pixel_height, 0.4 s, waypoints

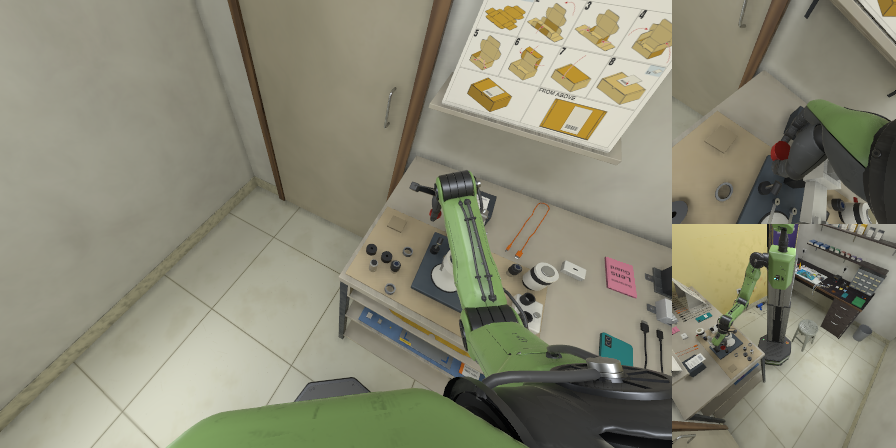R 290 622 480, 0 100 -5, 49 4 87, 16, tips 15 25 124, 15 69 125, 7 45 63, -10 42 56. Base. Camera 801, 0 82 58, 100 0 0

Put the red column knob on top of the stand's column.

R462202242500532499485t501511497i502488497m500500500r500500500 B500500500
